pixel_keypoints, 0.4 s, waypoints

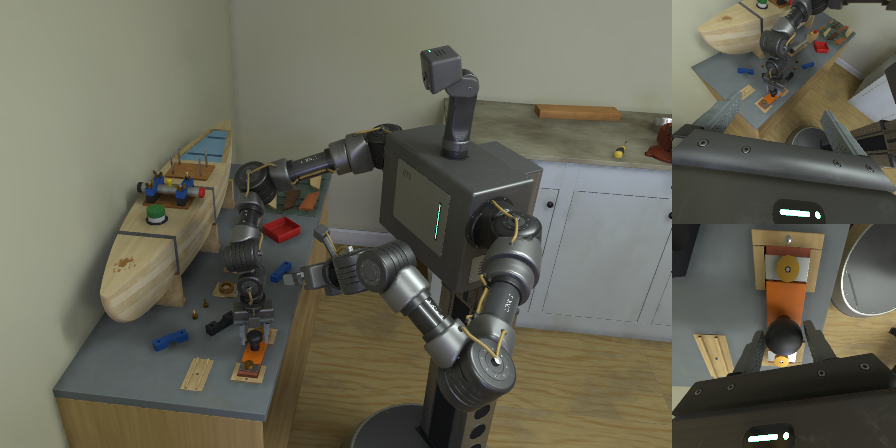R -231 326 1772, -4 85 52, 99 -5 16, 54. L -47 105 1331, -40 9 91, 89 -19 41, 110. Base. Camera 1273, 4 -85 -52

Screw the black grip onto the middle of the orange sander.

R418620500411681488426659513 L500570500 B500500500
